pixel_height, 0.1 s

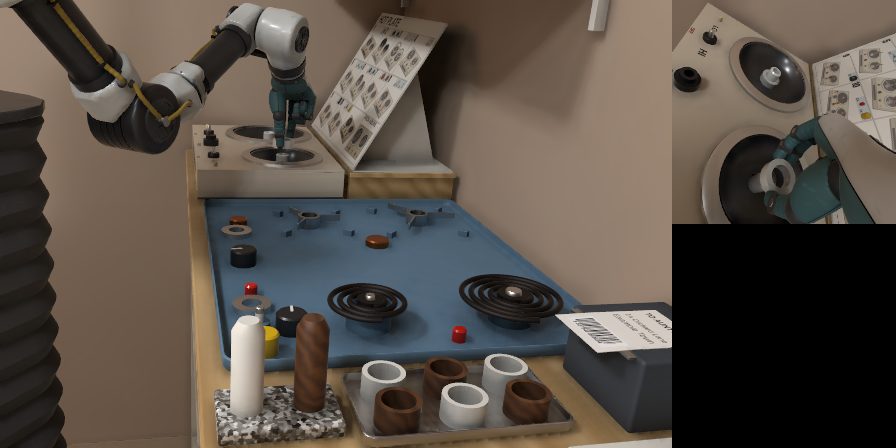R -83 270 1289, 0 100 -1, 13 1 99, 32, tips 15 22 124, 24 69 125, 7 69 125, -10 43 56, -22 42 51. Base. Camera 369, 2 32 95, 100 -6 0

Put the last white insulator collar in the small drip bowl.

R282140095500500500485t501512498i499495499m500493498r500500500l500500500 B500500500
